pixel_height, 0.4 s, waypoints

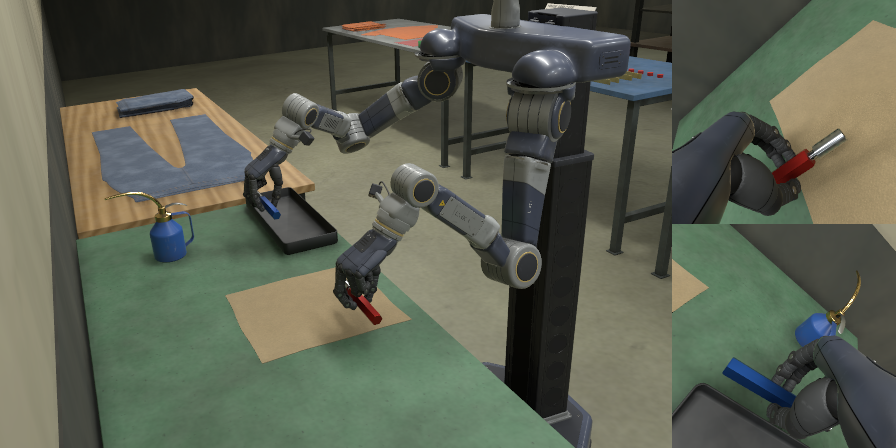R -206 567 1418, 0 100 0, -91 -1 -41, 18, tips 15 29 124, 24 62 126, 6 62 125, -10 43 56, -22 42 51. L 4 610 1023, 0 100 0, 91 0 41, 18, tips 15 -29 124, 24 -62 125, 7 -63 125, -10 -43 56, -22 -42 51. Base. Camera 676, -3 41 91, 100 6 0

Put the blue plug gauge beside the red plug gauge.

R294210104501503499485t501511497i499495499m500495498r500500500l500500500 L324283061500502501485t501490498i499504499m500505498r500500500l500500500 B500500500
